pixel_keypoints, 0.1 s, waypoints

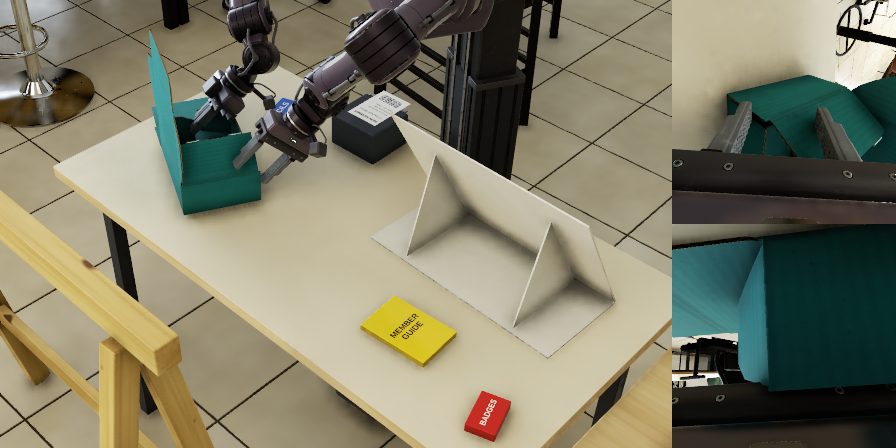R -300 -205 2101, -70 66 26, 30 61 -74, 2. L -159 -105 1906, -68 63 37, -68 -35 -65, 62. Base. Camera 1240, 0 -76 -65

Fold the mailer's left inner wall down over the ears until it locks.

R398300504359356502361362504 L456367484400404500431436490 B500500500
